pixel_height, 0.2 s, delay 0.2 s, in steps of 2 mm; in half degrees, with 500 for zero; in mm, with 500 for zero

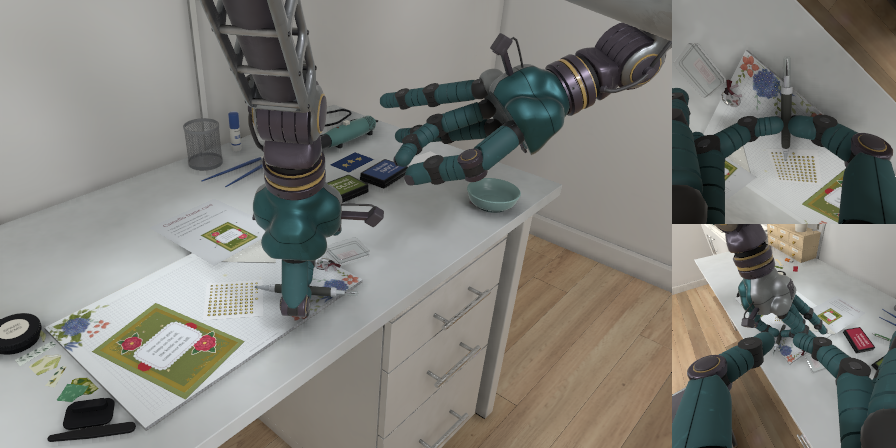R 124 399 826, -89 42 -17, -19 -1 98, 28, tips 0 -29 232, 37 162 209, 0 27 235, -37 162 209. L -49 609 784, 2 97 22, -9 22 -97, 6, tips 0 21 208, 37 -145 222, 0 -13 210, -37 -143 223. Camera 1391, 0 52 85, 100 0 0

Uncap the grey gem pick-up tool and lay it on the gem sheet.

R390173488500500500499t500500501i500503497m500500500r500503497 L294262417494493489494t500497498i500507504m500504498r500507504
